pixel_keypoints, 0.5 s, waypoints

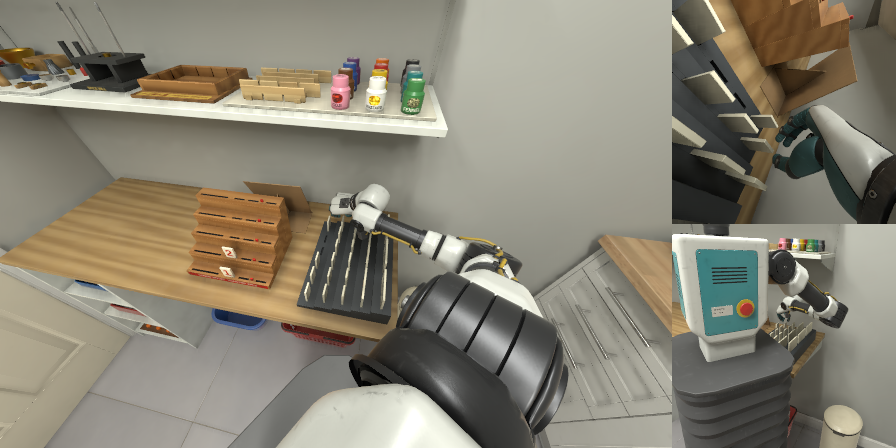R 27 -37 843, 12 17 98, -98 -14 14, 17, tips 15 30 124, 23 63 126, 6 63 125, -10 41 66, -22 39 60. Base. Head -45 46. Camera 686, 0 -70 -72

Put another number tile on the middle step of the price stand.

R503482530508493528503492525t500509500i500489500m500490500l501500500 B500500500 E501500
